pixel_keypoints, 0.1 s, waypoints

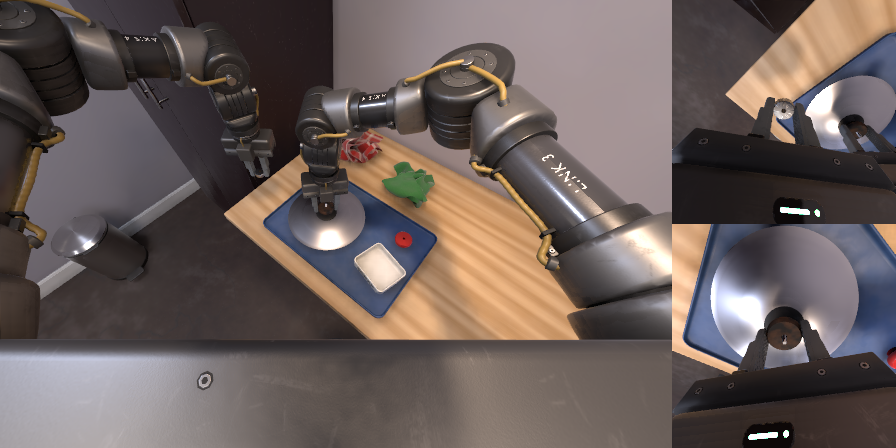R -28 -50 700, 0 52 85, 99 -12 7, 45. L -205 -143 676, 0 53 85, 100 5 -3, 27. Base. Head 0 58. Camera 625, 0 -52 -85

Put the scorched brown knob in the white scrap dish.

R487428499483473500495471498 L410364498427420499420419498 B500500500 E502500
